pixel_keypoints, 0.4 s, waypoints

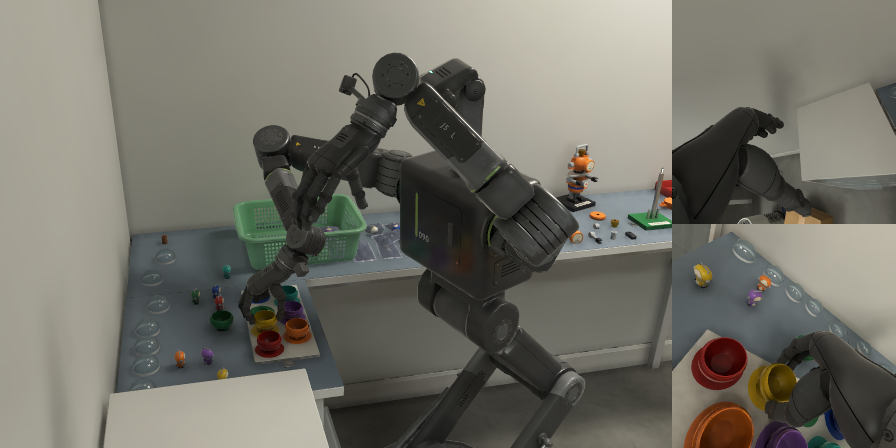R -172 222 1663, 0 91 42, -99 5 -11, 49, tips 15 13 124, 24 77 126, 6 78 125, -10 42 56, -22 42 51. L -8 -21 1081, 0 91 42, 84 -23 49, 96, tips 15 12 123, 21 -106 124, 4 -106 125, -13 -107 122, -28 -104 102. Base. Camera 952, 0 -91 -42

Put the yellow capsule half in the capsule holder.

R426575502439639501417642502t500519497i499491499m500490498r500500500l500500500 L494368500524466500462490500 B500500500
